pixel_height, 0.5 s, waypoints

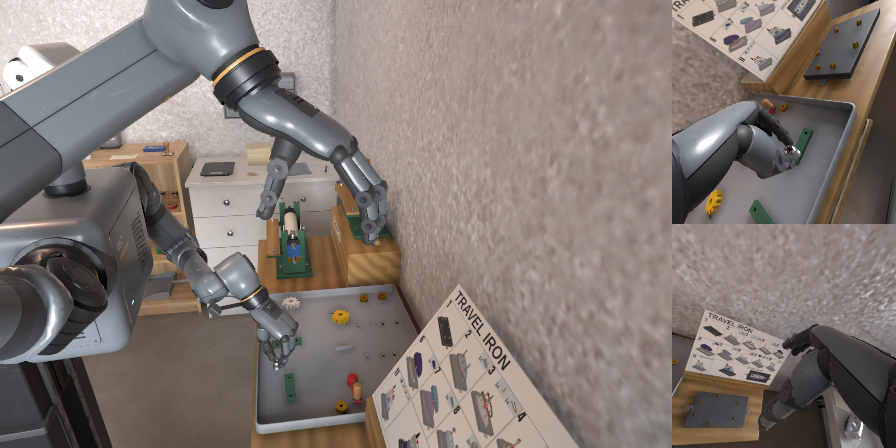R -17 186 404, 0 100 0, 98 0 -21, 96, tips 17 -13 122, 29 106 123, 6 107 125, -18 107 121. L -127 692 720, 0 100 0, -91 0 41, 4, tips 16 -32 124, 25 -60 126, 6 -45 66, -13 -41 58. Base. Camera 775, 0 44 90, 100 -1 0

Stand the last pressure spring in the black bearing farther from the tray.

R317213589t500500500r500500500 L297286146500437500496t501492498i499508498m500500500r500500500 B500500500
